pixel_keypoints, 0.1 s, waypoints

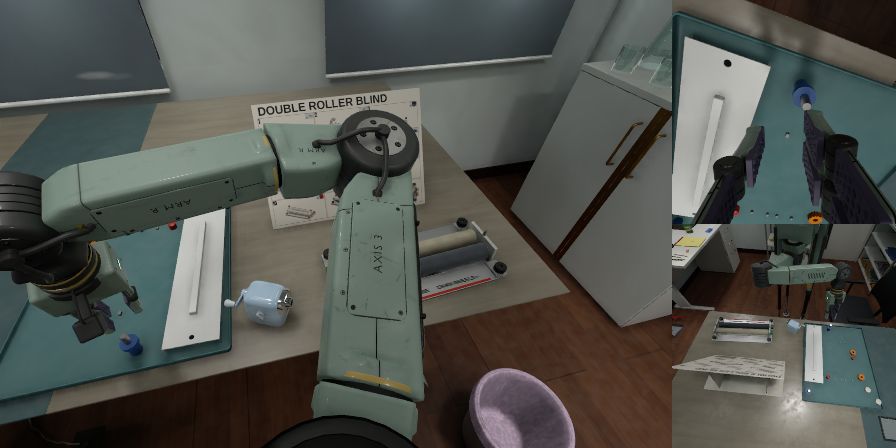R -334 133 495, -16 55 82, -84 36 -40, 30. Base. Head 2 45. Camera 1343, 0 -71 -70

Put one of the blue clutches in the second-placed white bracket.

R237607522292633521257661517 B499500500 E501500
